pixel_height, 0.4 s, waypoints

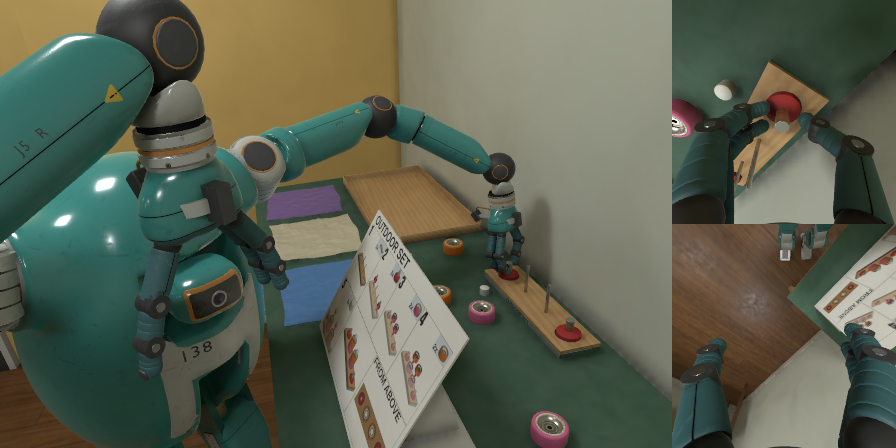R -132 255 362, 1 100 0, 57 -1 82, 126, tips 0 -75 146, 12 74 147, -12 74 147. L 361 614 984, 12 98 -14, 77 0 64, 32, tips 0 25 145, 12 -24 147, -12 -24 147. Base. Camera 667, -4 43 90, 100 9 0

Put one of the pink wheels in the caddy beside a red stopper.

R217311412 L508253080500500500510t500505500i500495500m500496500 B500500500
